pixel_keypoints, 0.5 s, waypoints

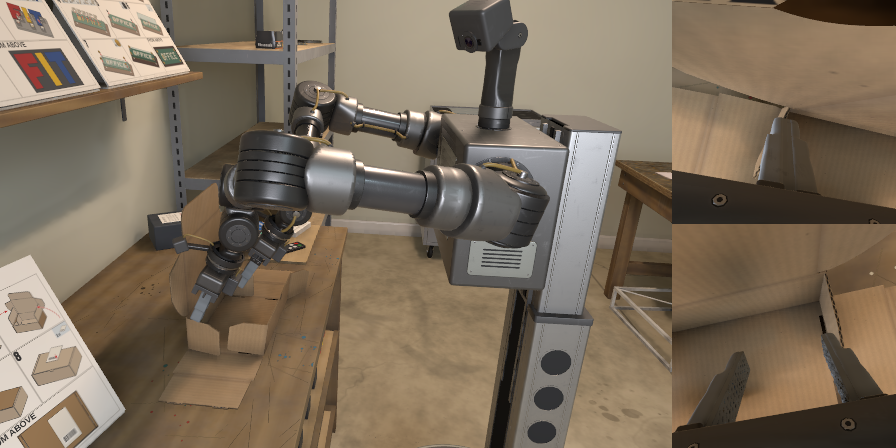R -206 116 1206, -56 76 33, 10 -34 94, 63. L -270 176 1035, -45 82 34, 9 -34 94, 0. Base. Camera 1437, 3 -94 -35

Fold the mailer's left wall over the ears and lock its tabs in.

R431531555406597567412583542 L385562501364631501360638501
